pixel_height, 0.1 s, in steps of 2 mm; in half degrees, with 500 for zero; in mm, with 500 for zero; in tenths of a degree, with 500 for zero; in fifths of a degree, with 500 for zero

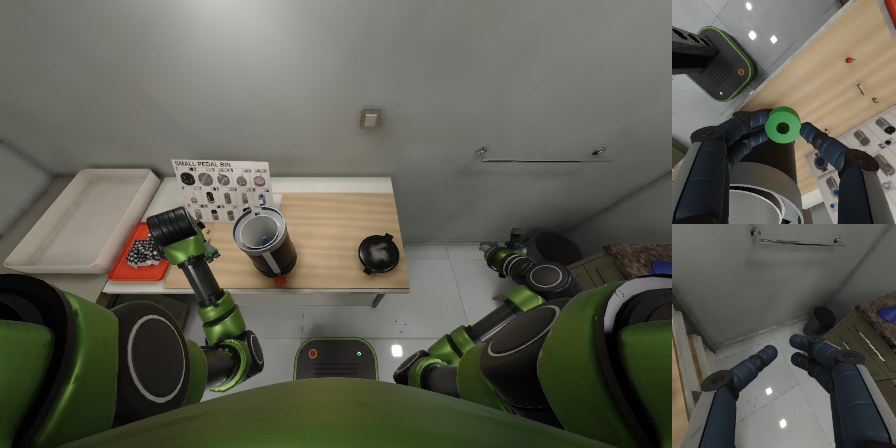R 495 605 298, 52 60 60, 85 -33 -41, 13, tips 0 -16 146, 12 15 146, -12 15 147. L -406 653 308, 2 100 -2, -69 3 72, 32, tips 0 25 145, 12 -24 147, -12 -24 146. Base. Head 0 58. Camera 1762, 0 85 53, 100 0 0

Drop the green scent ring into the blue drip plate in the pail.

R500246579500500500501t500500500i500500500m500500500 L208237585499510500485t500493498i500505498m500505499 B500500500
